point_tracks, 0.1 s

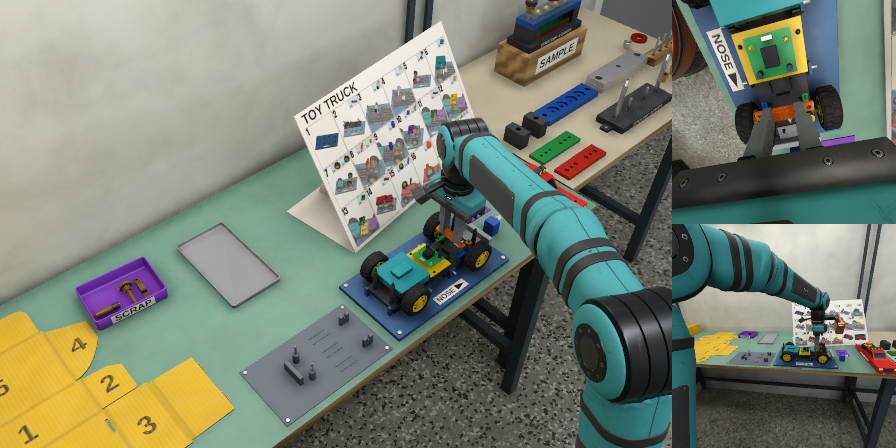R 232 15 1437, 0 72 69, -65 -53 55, 25. Camera 1098, -1 -72 -70
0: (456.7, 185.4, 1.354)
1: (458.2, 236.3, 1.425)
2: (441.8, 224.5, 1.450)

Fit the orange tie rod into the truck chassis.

0: (456.1, 188.6, 1.360)
1: (456.5, 238.3, 1.433)
2: (442.4, 228.0, 1.454)
